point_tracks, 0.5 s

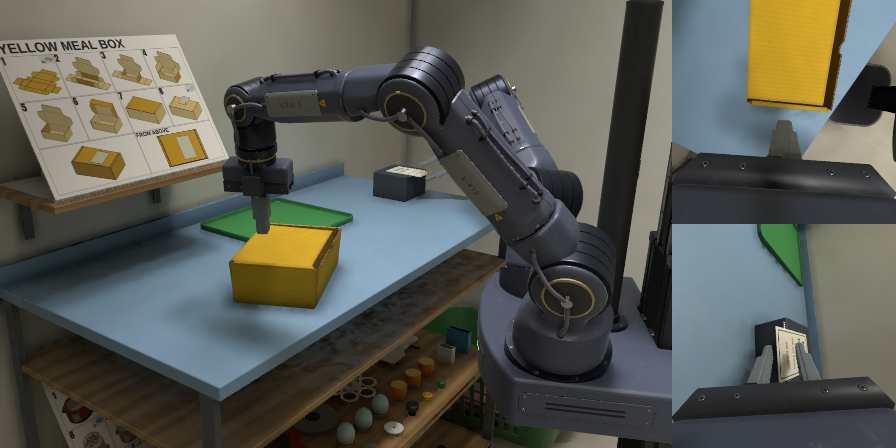R 257 -150 1885, -91 38 17, -39 -92 -1, 31. L -127 3 1162, 3 88 47, 99 5 -16, 0. Base. Camera 1346, 1 -95 -31
0: (465.4, 153.2, 1.865)
1: (429.0, 178.4, 1.885)
2: (422.0, 161.9, 1.885)
10: (256.4, 161.1, 1.106)
11: (267.6, 225.1, 1.161)
12: (256.5, 224.4, 1.164)
base: (0.000, 0.000, 0.000)

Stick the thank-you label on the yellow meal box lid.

0: (465.3, 153.0, 1.865)
1: (428.3, 176.7, 1.885)
2: (422.7, 163.4, 1.885)
